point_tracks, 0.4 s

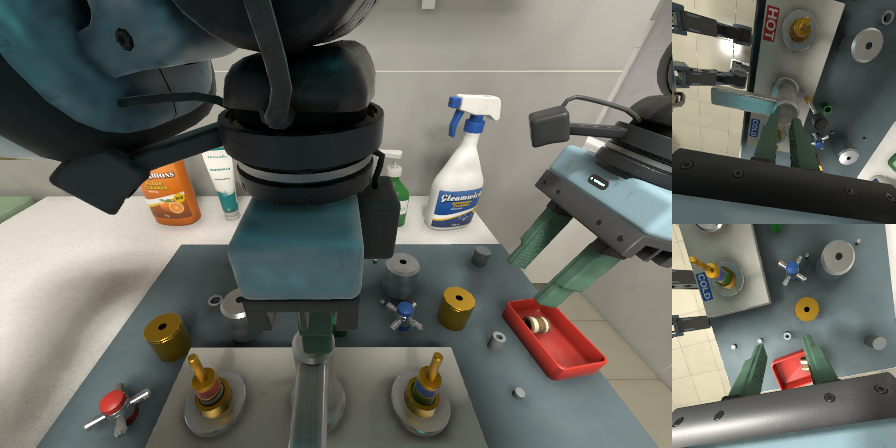R 212 54 293, -27 78 56, 1 -58 81, 44. L -13 74 207, 1 81 58, 0 -58 81, 15. Base. Camera 360, 0 -82 -58
0: (634.6, 174.0, 0.225)
1: (554.1, 298.0, 0.267)
2: (518.8, 253.7, 0.319)
10: (306.4, 174.7, 0.137)
11: (318.5, 302.7, 0.221)
12: (316.1, 343.4, 0.192)
base: (0.000, 0.000, 0.000)

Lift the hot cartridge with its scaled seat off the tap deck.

0: (622.6, 164.6, 0.180)
1: (503.0, 308.5, 0.216)
2: (470.4, 253.7, 0.268)
10: (141.2, 203.1, 0.144)
11: (212.3, 316.5, 0.228)
12: (194.9, 357.6, 0.200)
